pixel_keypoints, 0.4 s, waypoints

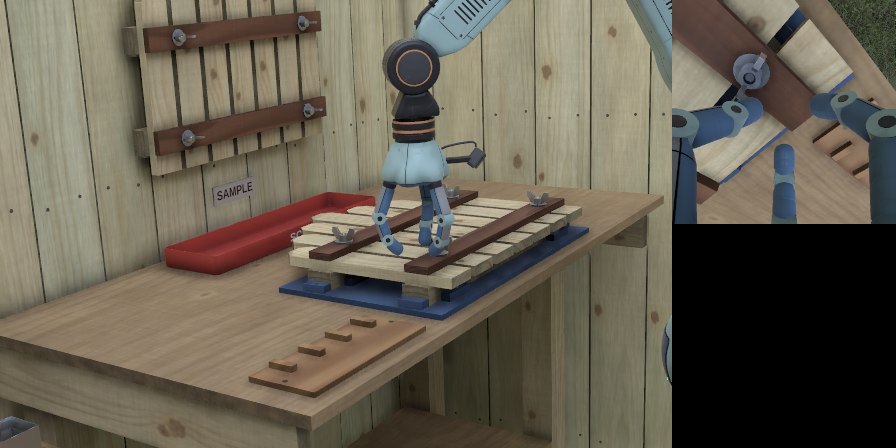R 119 26 1426, 7 97 24, -36 25 -90, 43, tips 0 -27 145, 27 15 147, -27 16 147. Base. Camera 467, -6 -97 -24

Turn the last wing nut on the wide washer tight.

R600399509610512510598531507t500495502i500500500m500500500 B500500500
